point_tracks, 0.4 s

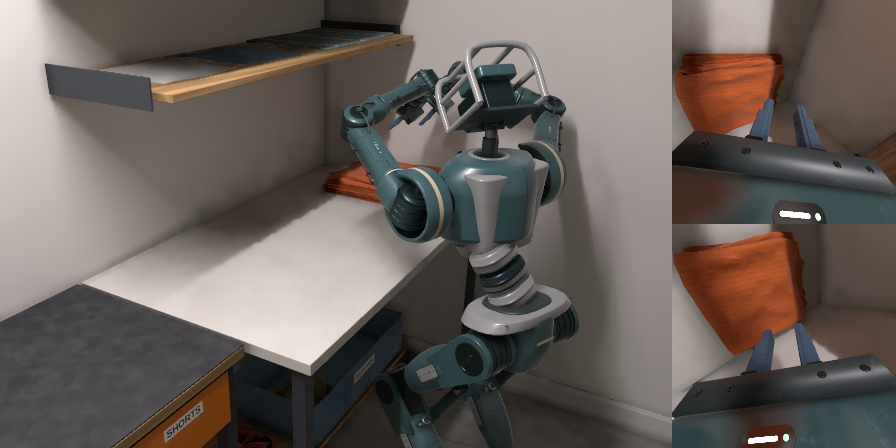R 276 -356 2187, -52 56 64, -66 -74 11, 30. L 160 -321 2044, -52 42 75, -60 -80 3, 30. Base. Camera 1595, 1 -92 -39
0: (440.0, 91.7, 2.110)
1: (422.6, 122.0, 2.184)
2: (412.5, 111.2, 2.190)
10: (409.2, 98.7, 1.955)
11: (381.3, 114.1, 2.045)
12: (391.0, 126.6, 2.043)
base: (0.000, 0.000, 0.000)

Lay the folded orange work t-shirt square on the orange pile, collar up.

done
